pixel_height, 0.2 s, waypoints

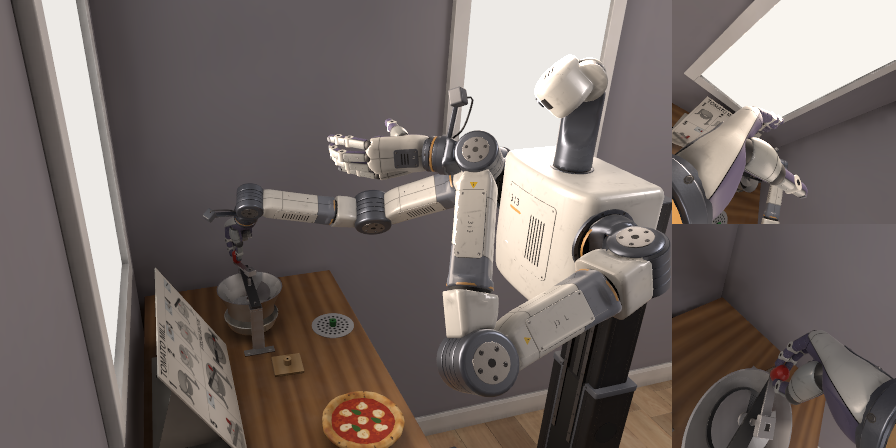R -276 761 1441, -1 100 1, -45 -1 89, 17, tips 14 30 124, 24 61 125, 6 62 125, -10 42 56, -22 42 51. L 48 296 1024, -46 -4 89, 88 -17 45, 96, tips 15 12 123, 21 -106 124, 4 -106 125, -13 -107 122, -28 -104 102. Camera 965, 0 42 91, 100 0 0

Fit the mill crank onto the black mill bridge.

R236254199500502500485t503524491i498487495m500490495r499500501l500500500 L362131670500500500500
